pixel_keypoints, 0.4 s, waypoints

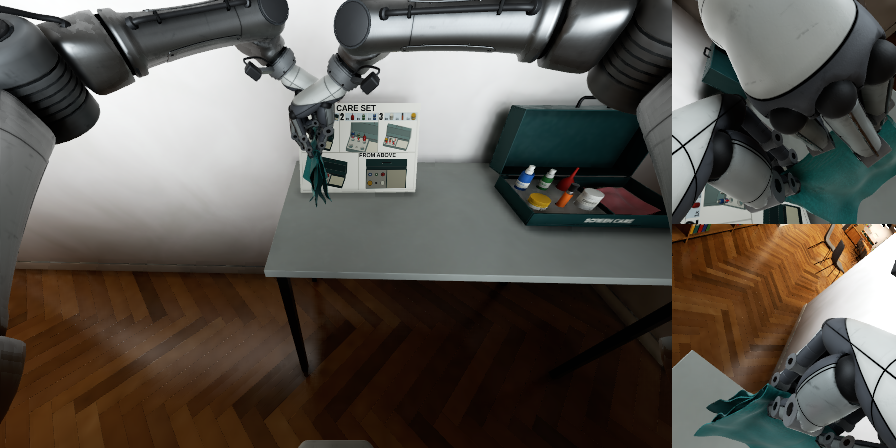R -50 -166 542, 0 64 77, -100 -1 1, 0, tips 17 40 134, 26 54 136, 8 56 136, -11 46 61. L -47 -223 606, 0 64 76, -100 2 -2, 0, tips 17 -40 134, 27 -53 135, 7 -54 135, -11 -47 60. Base. Head 0 42. Camera 523, 0 -74 -67

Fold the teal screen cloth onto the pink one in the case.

R472302500481387500472387500t505539480i493479490m497481488r500500500 L477285501476363501484363501t505460479i491520489m497520488r500500500 B500500500 E500499
